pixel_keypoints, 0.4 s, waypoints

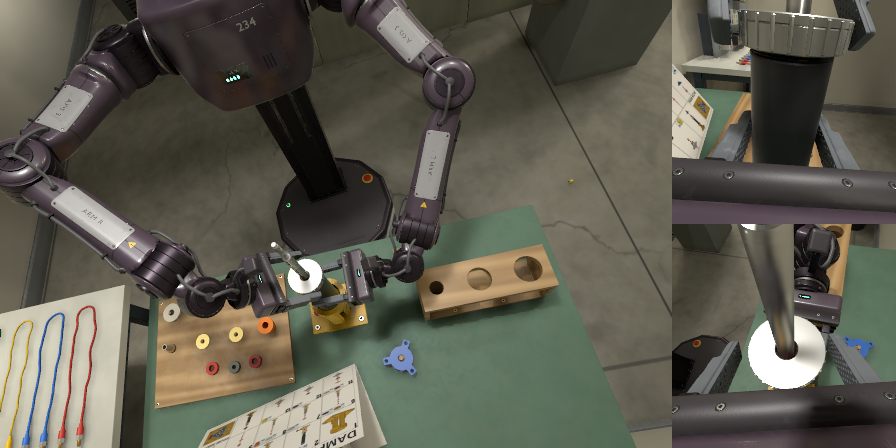R -64 105 783, 79 -9 61, 44 78 -45, 88. L -45 141 860, -94 27 22, -16 -89 43, 60. Base. Camera 1745, -21 -40 -89

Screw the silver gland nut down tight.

R433625461452565483486588510 L530574500477571498481616503 B500500500
